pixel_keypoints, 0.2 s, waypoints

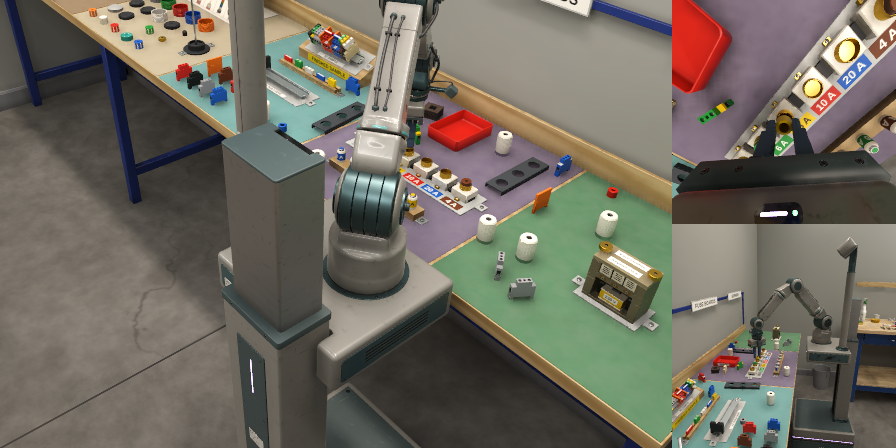R 186 -212 1728, -3 79 62, -9 61 -79, 22. Base. Camera 968, 3 -79 -62

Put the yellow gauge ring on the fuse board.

R577312500573373495572379505 B500500500
